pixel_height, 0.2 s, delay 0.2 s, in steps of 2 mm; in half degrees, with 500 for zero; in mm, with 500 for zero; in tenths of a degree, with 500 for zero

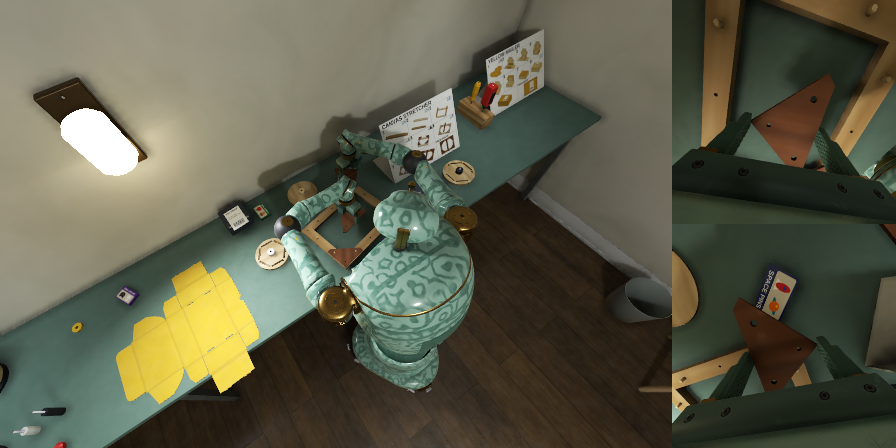R -33 1114 936, 0 100 0, 78 0 62, 87. L -48 1148 719, 0 100 0, 76 0 -65, 87. Base. Camera 1999, -8 86 51, 100 9 0

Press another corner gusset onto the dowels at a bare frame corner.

R349172443500500500490 L327222420499432501490 B500500500
